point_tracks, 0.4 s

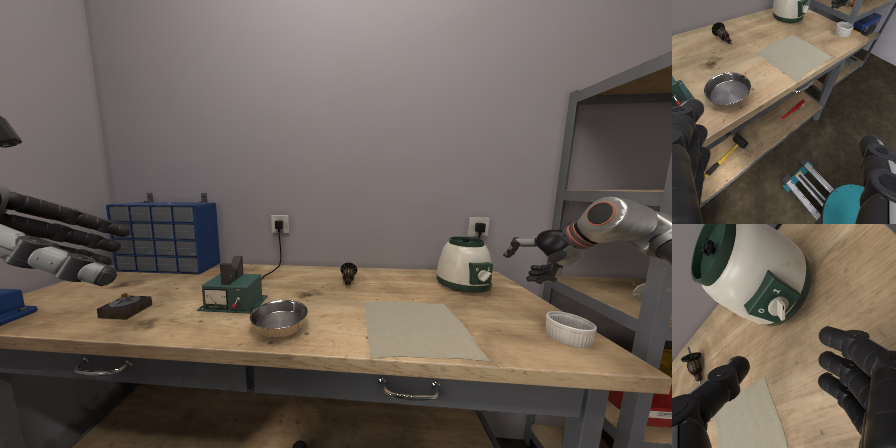R 525 110 687, -18 52 83, 73 64 -24, 59, tips 0 -39 145, 23 38 146, 0 38 146, -23 38 146. L -269 36 279, 66 42 62, 64 11 -76, 126, tips 0 76 145, 23 -74 147, 0 -74 147, -23 -74 147. Base. Camera 373, 0 -99 -15
0: (562.0, 242.7, 0.587)
1: (508.5, 252.5, 0.696)
2: (534.1, 271.7, 0.677)
3: (0.000, -0.039, 0.145)
4: (0.023, 0.038, 0.146)
5: (0.000, 0.038, 0.146)
6: (-0.023, 0.038, 0.146)
10: (-79.8, 206.2, 0.205)
11: (93.2, 271.5, 0.224)
12: (105.0, 243.4, 0.335)
13: (0.000, 0.076, 0.145)
14: (0.023, -0.074, 0.147)
15: (0.000, -0.074, 0.147)
16: (-0.023, -0.074, 0.147)
base: (0.000, 0.000, 0.000)

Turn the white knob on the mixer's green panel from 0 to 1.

done
